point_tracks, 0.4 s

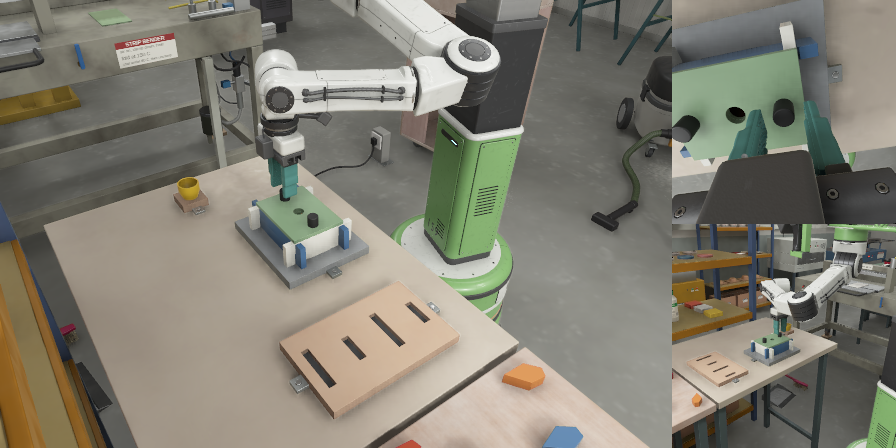R -104 -77 1042, -1 80 61, -57 -50 65, 37. Base. Camera 681, 1 -79 -61
0: (279.4, 129.3, 0.970)
1: (290.2, 190.6, 1.024)
2: (275.6, 177.5, 1.061)
base: (0.000, 0.000, 0.000)

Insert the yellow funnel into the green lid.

0: (248.8, 109.0, 0.971)
1: (260.5, 176.4, 1.010)
2: (248.2, 154.4, 1.076)
